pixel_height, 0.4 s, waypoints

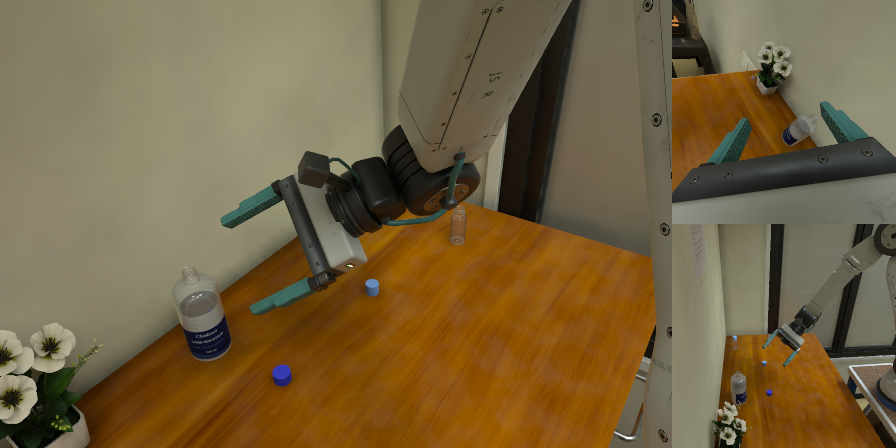R -123 345 450, -89 45 -5, -32 -57 76, 97. Camera 579, -4 56 83, 100 7 0

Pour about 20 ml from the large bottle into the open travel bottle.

R242266210477525509500
